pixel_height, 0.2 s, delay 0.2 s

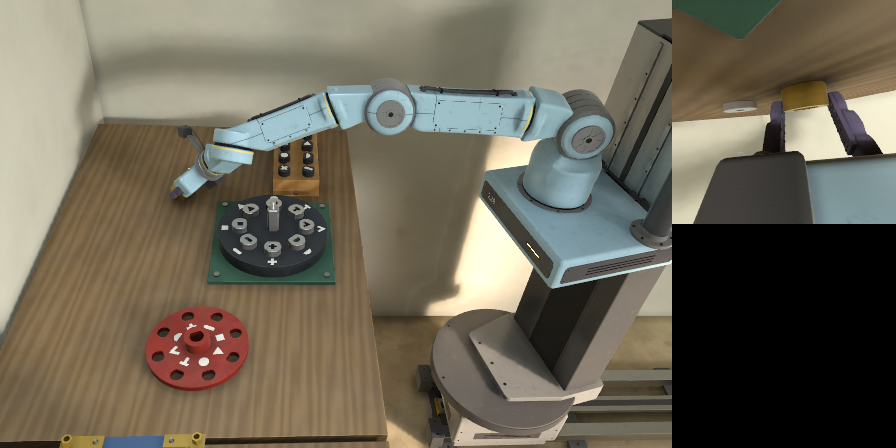R -278 857 1114, -60 74 30, -44 0 -90, 43. Camera 880, 5 65 76, 100 -7 0

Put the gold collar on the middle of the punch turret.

R193170065500500500490
